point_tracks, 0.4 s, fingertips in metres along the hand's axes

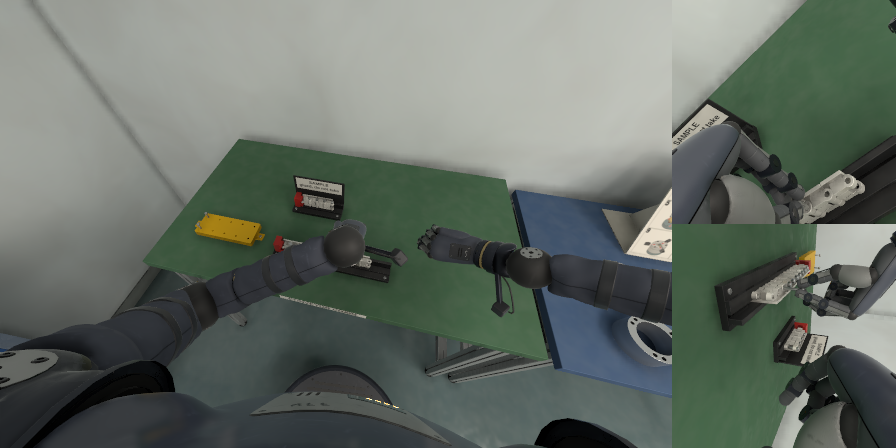R 251 44 639, 3 -24 97, -100 -3 2, 25, tips 15 19 124, 15 74 125, 7 44 74, -10 40 66, -22 39 59. L 44 70 649, -5 57 82, -24 79 -56, 0, tips 16 -37 124, 23 -50 126, 6 -53 126, -10 -42 60, -21 -40 55. Base. Head 7 54. Camera 651, 0 -59 -81
0: (451.6, 257.0, 0.522)
1: (440.6, 240.1, 0.638)
2: (423.1, 239.5, 0.639)
3 thumb: (0.015, 0.019, 0.124)
4 index: (0.015, 0.074, 0.125)
5 middle: (0.007, 0.044, 0.074)
6 ring: (-0.010, 0.040, 0.066)
7 little: (-0.022, 0.039, 0.059)
10: (357.5, 223.8, 0.550)
11: (351.1, 252.9, 0.643)
12: (352.6, 246.4, 0.654)
13 thumb: (0.016, -0.037, 0.124)
14 index: (0.023, -0.050, 0.126)
15 middle: (0.006, -0.053, 0.126)
16 ring: (-0.010, -0.042, 0.060)
17 little: (-0.021, -0.040, 0.055)
base: (0.000, 0.000, 0.000)
head: (0.115, 0.936)

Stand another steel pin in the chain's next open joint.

4 index: (0.015, 0.075, 0.126)
5 middle: (0.007, 0.044, 0.073)
6 ring: (-0.010, 0.040, 0.065)
7 little: (-0.021, 0.039, 0.059)
10: (357.5, 224.2, 0.552)
11: (351.1, 253.1, 0.645)
12: (352.6, 246.6, 0.656)
13 thumb: (0.016, -0.041, 0.123)
14 index: (0.023, -0.048, 0.125)
15 middle: (0.006, -0.050, 0.124)
16 ring: (-0.011, -0.042, 0.060)
